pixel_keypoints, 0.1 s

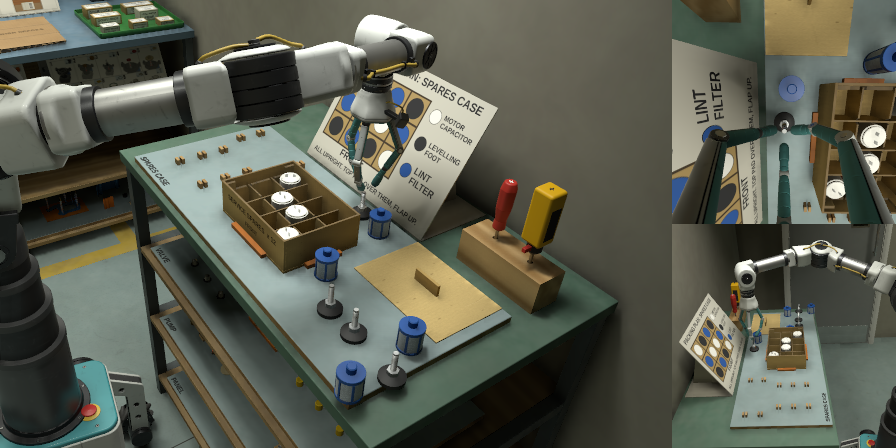R 60 -87 1290, -7 82 57, -99 1 -13, 24, tips 0 -19 200, 16 9 200, -16 9 200. Base. Camera 764, 7 -82 -57

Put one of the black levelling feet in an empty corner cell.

R533367508537446507519446508t500502500i499499500m501499500 B500500500
